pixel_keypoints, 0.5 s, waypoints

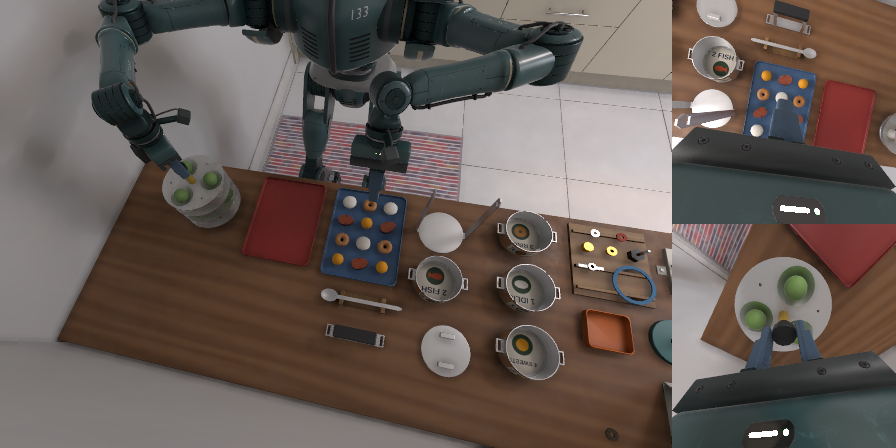R -382 -137 745, 7 39 92, 63 70 -34, 32. L 82 -63 655, -5 78 62, -97 -18 14, 0. Base. Camera 833, -6 -37 -93

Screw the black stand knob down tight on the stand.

R313368500344405500345427501 L545377500531454501543456500
